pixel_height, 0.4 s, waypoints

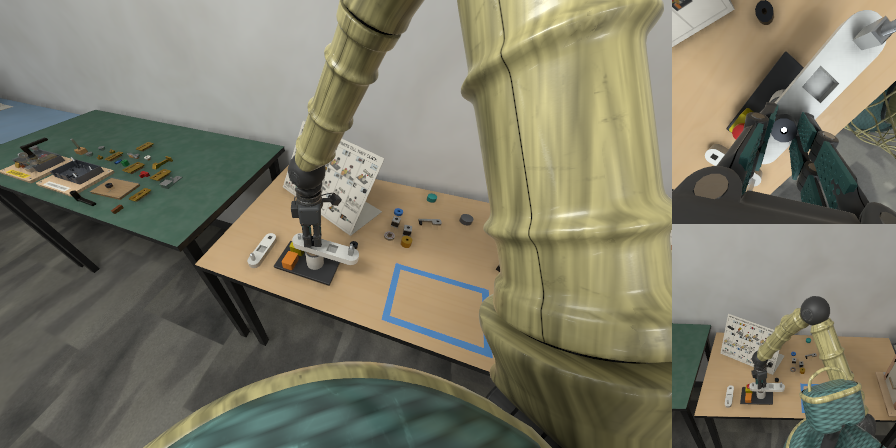R -69 556 500, -1 100 0, 5 0 -100, 27. Base. Head -16 45. Camera 698, 0 71 71, 100 0 0

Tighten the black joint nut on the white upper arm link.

R312237140500551499515 B500500500 E501500
